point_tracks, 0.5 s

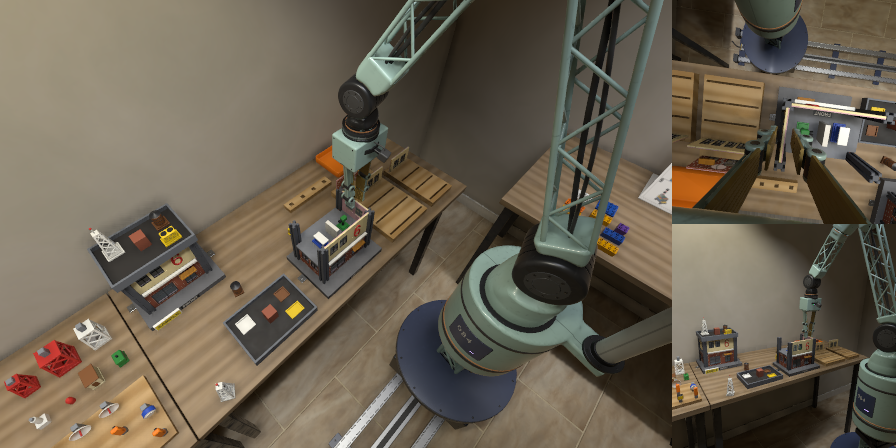R 57 -81 982, -1 60 80, -71 56 -42, 29. Base. Camera 930, 1 -60 -80
0: (356.6, 166.1, 0.886)
1: (359.7, 191.5, 0.992)
2: (348.4, 200.1, 0.972)
base: (0.000, 0.000, 0.000)

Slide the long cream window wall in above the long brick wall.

0: (360.8, 146.1, 0.882)
1: (365.4, 174.9, 0.986)
2: (350.7, 180.4, 0.972)
